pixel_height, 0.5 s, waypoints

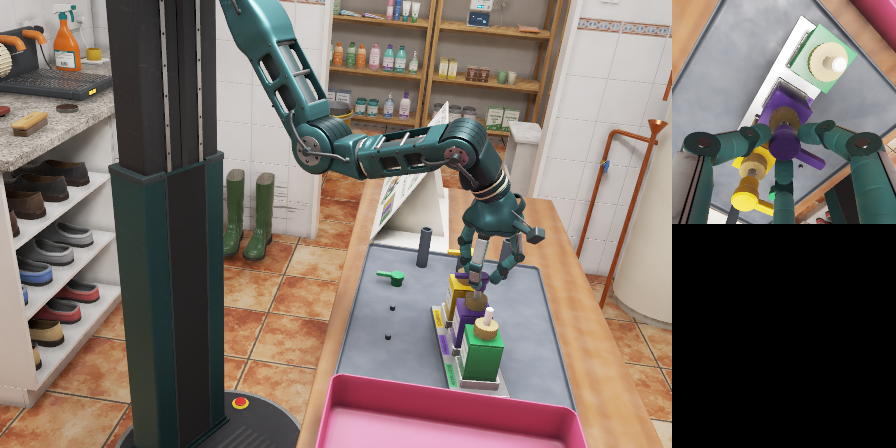R 289 523 918, 0 100 0, -100 0 -1, 30, tips 0 -23 152, 21 12 152, -20 11 152. Base. Camera 692, 3 44 90, 100 -7 0

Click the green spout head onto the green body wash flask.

R481270178500501500518t500492500i507505501m492505500 B500500500
